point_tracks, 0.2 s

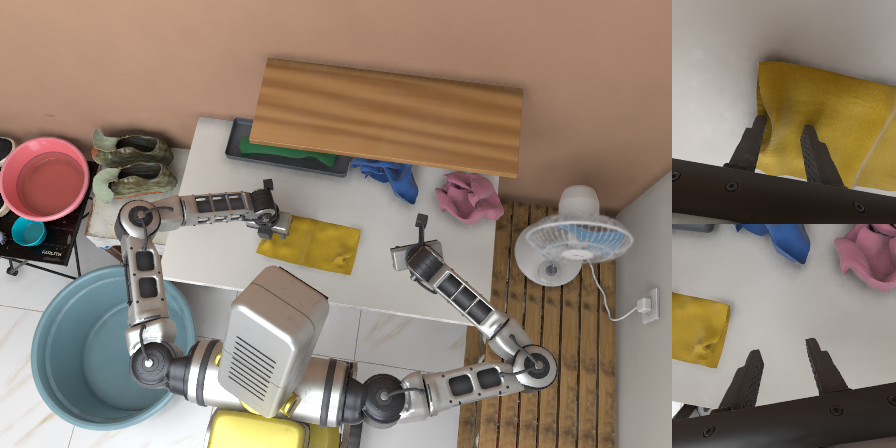R 180 60 1457, -4 -12 99, 98 -19 2, 46. L -165 23 1609, 6 33 94, 97 21 -13, 38. Base. Camera 2320, -2 -33 -94
0: (417.6, 256.0, 1.338)
1: (395.4, 250.0, 1.457)
2: (422.1, 244.9, 1.458)
10: (266.4, 216.2, 1.496)
11: (284.0, 233.8, 1.605)
12: (263.4, 229.3, 1.613)
base: (0.000, 0.000, 0.000)

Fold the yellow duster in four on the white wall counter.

0: (417.5, 256.0, 1.338)
1: (395.4, 250.0, 1.457)
2: (422.1, 244.9, 1.458)
10: (266.6, 216.7, 1.500)
11: (284.1, 234.2, 1.609)
12: (263.6, 229.8, 1.617)
